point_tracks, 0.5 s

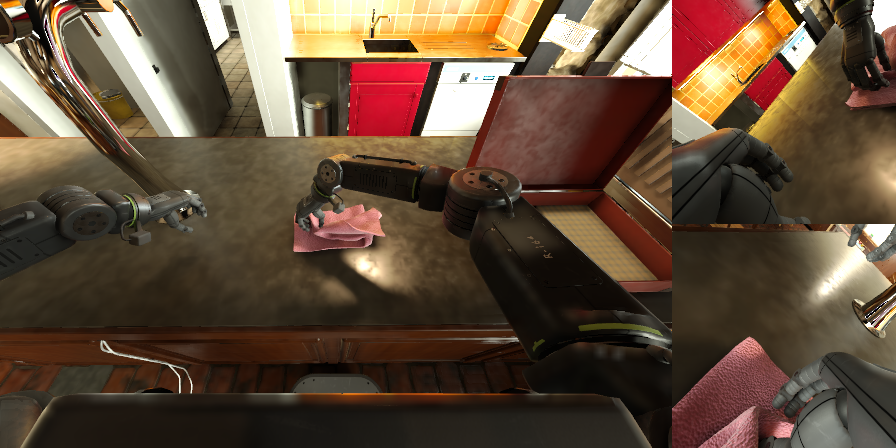R -66 6 659, 15 60 78, -99 15 8, 27, tips 13 19 104, 18 58 106, 3 60 106, -11 59 103, -24 59 92. L -341 -8 542, 7 48 88, -41 81 -41, 32, tips 13 -17 105, 17 -62 105, 3 -62 105, -10 -62 102, -23 -64 92. Base. Head 0 52. Camera 556, 0 -61 -79
0: (301.4, 196.8, 0.565)
1: (320.3, 223.8, 0.657)
2: (304.7, 226.3, 0.661)
3: (0.013, 0.019, 0.104)
4: (0.018, 0.058, 0.106)
5: (0.003, 0.060, 0.106)
6: (-0.011, 0.059, 0.103)
7: (-0.024, 0.059, 0.092)
10: (156.1, 189.6, 0.436)
11: (186.7, 228.7, 0.531)
12: (201.2, 211.2, 0.552)
13: (0.013, -0.017, 0.105)
14: (0.017, -0.062, 0.105)
15: (0.003, -0.062, 0.105)
16: (-0.010, -0.062, 0.102)
17: (-0.023, -0.064, 0.092)
base: (0.000, 0.000, 0.000)
head: (0.001, 0.906)

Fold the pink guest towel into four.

0: (303.2, 196.7, 0.566)
1: (318.5, 224.8, 0.661)
2: (300.0, 226.3, 0.660)
3: (0.013, 0.016, 0.104)
4: (0.017, 0.064, 0.105)
5: (0.003, 0.064, 0.105)
6: (-0.010, 0.064, 0.103)
7: (-0.023, 0.065, 0.092)
10: (156.0, 189.6, 0.436)
11: (186.7, 228.7, 0.531)
12: (201.1, 211.3, 0.552)
13: (0.013, -0.016, 0.105)
14: (0.018, -0.062, 0.105)
17: (-0.024, -0.064, 0.092)
